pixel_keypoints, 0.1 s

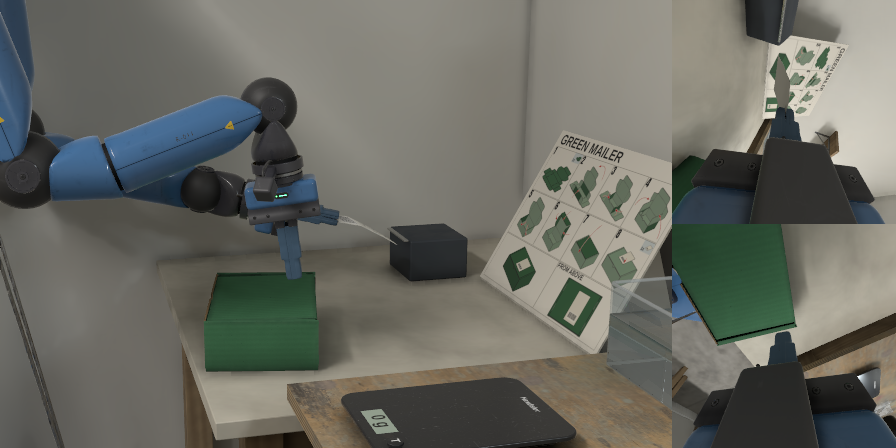R -58 60 1405, 14 96 24, 99 -14 0, 0. L -8 -12 1741, 98 21 1, 21 -97 -15, 0. Base. Camera 1379, 0 -97 -23

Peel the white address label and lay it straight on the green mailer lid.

R444437500 L408475478480491477478504476 B500500500
